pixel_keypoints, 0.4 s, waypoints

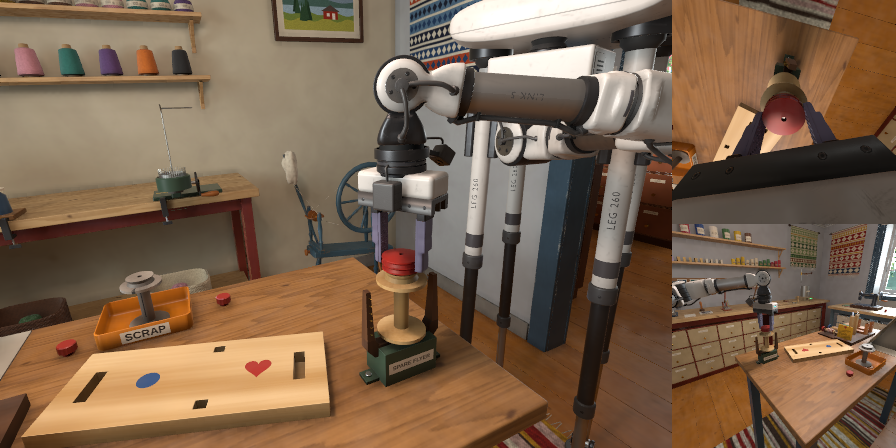R 91 46 505, 5 95 30, 76 16 -63, 53. Base. Camera 385, -5 -95 -30

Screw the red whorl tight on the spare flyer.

R564422500554532535573567461 B500500500
